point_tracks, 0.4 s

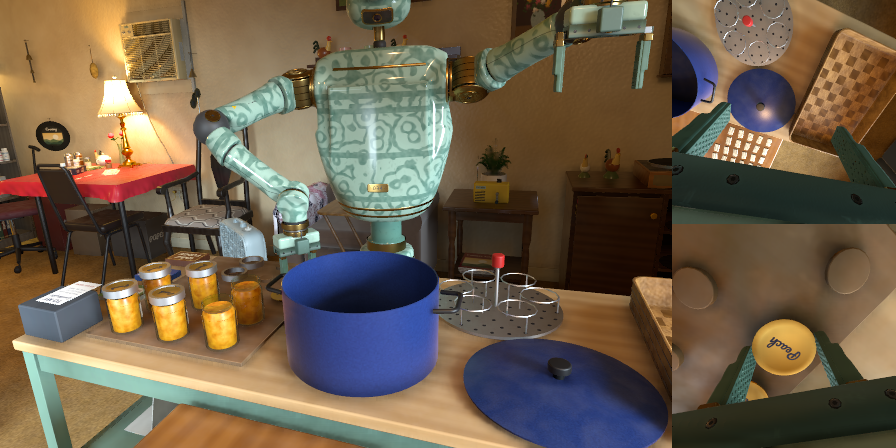R -95 139 1224, 5 96 28, 88 -17 44, 64. L 440 -237 791, 5 96 28, 97 2 -24, 110. Base. Camera 1282, -5 -96 -28
0: (294.9, 232.2, 1.190)
1: (283.3, 279.8, 1.205)
2: (313.0, 272.6, 1.242)
10: (603.9, 4.6, 0.757)
11: (639.4, 80.1, 0.776)
12: (554.2, 84.2, 0.807)
base: (0.000, 0.000, 0.000)

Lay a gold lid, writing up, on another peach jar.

0: (293.5, 223.4, 1.179)
1: (284.2, 271.7, 1.193)
2: (309.5, 264.4, 1.233)
10: (604.0, 4.7, 0.757)
11: (639.5, 80.3, 0.776)
12: (554.3, 84.3, 0.806)
